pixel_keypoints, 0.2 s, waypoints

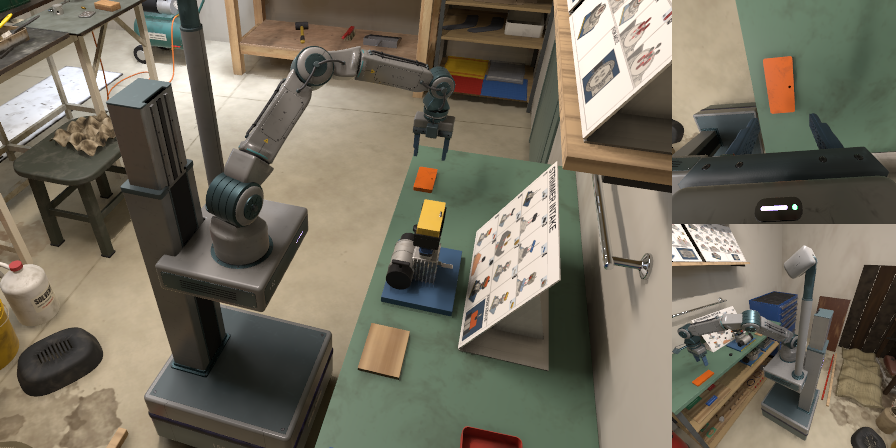R 278 -208 1619, -1 77 64, 96 19 -21, 72. Base. Camera 987, 0 -77 -63

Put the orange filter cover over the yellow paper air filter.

R595352529576400528606407528 B500500500
